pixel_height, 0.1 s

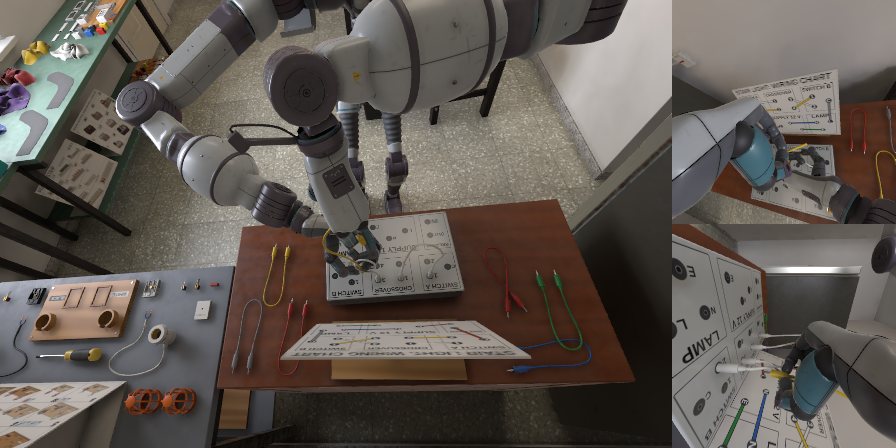R -42 660 245, 34 51 -79, 94 -20 28, 0, tips 24 41 133, 27 68 136, 9 55 91. L -72 479 272, -13 97 22, -50 -25 83, 0, tips 24 -49 134, 28 -65 136, 9 -56 79. Base. Camera 799, -14 86 49, 99 16 0

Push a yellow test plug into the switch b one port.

R363271139t502518491i503484491m500500496 L338223320500500500501t502482490i503515490m500500500 B500500500
